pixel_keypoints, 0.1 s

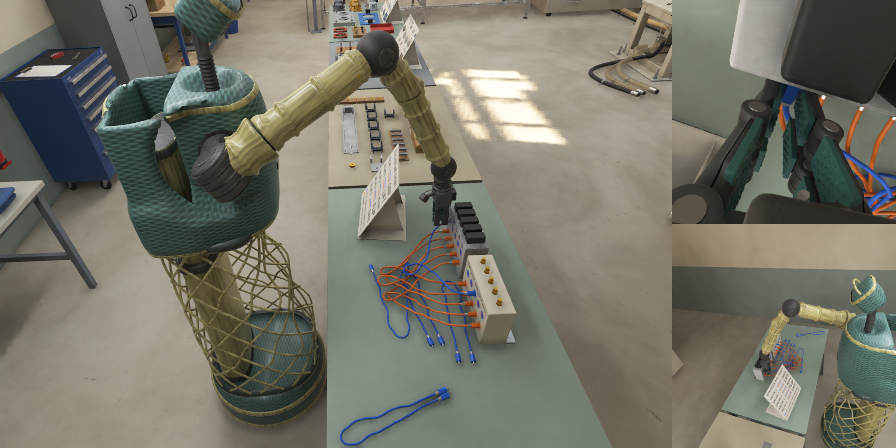R 392 -18 1583, 11 76 64, 2 65 -76, 13. Base. Camera 1141, -5 -76 -65

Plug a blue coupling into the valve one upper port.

R607453499605488496606493502 B500500500
